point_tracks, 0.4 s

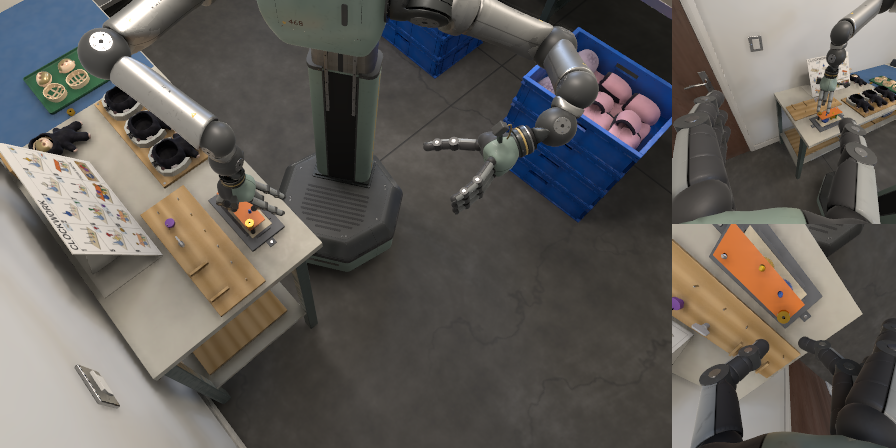R -241 -44 1348, 1 43 90, 100 -3 1, 34, tips 0 -27 144, 23 102 130, 0 25 146, -23 99 133. L 220 -102 1043, -92 38 11, -28 -82 50, 126, tips 0 76 145, 23 -74 147, 0 -74 147, -23 -74 147. Base. Camera 2175, -1 -42 -91
0: (234.5, 183.3, 1.240)
1: (232.6, 206.6, 1.348)
2: (253.1, 206.0, 1.348)
3: (0.000, -0.027, 0.144)
4: (0.023, 0.102, 0.130)
5: (0.000, 0.025, 0.146)
6: (-0.023, 0.099, 0.133)
10: (500.2, 148.8, 1.029)
11: (430.2, 145.6, 1.079)
12: (458.2, 201.3, 1.006)
13: (0.000, 0.076, 0.145)
14: (0.023, -0.074, 0.147)
15: (0.000, -0.074, 0.147)
16: (-0.023, -0.074, 0.147)
base: (0.000, 0.000, 0.000)

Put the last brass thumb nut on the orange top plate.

0: (232.9, 180.0, 1.225)
1: (231.2, 203.6, 1.333)
2: (251.9, 202.9, 1.334)
4: (0.023, 0.103, 0.129)
6: (-0.023, 0.103, 0.128)
10: (500.1, 148.9, 1.029)
11: (430.1, 145.7, 1.079)
12: (458.1, 201.4, 1.006)
